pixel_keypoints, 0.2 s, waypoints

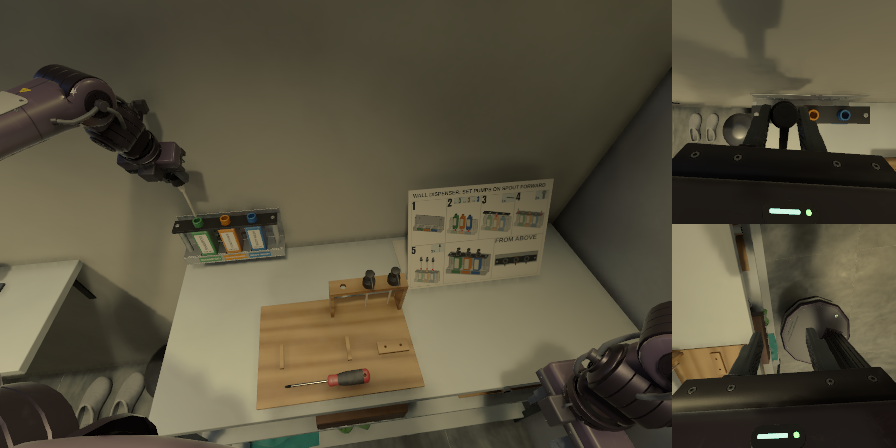R 342 318 494, 5 67 74, 11 73 -67, 50. L -375 -110 715, -2 26 97, 100 -4 3, 31. Base. Head 16 47. Camera 809, 0 -68 -73

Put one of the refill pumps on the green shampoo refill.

R751764501697755500722831500 L313400512352435510333436510 B500500500 E499500
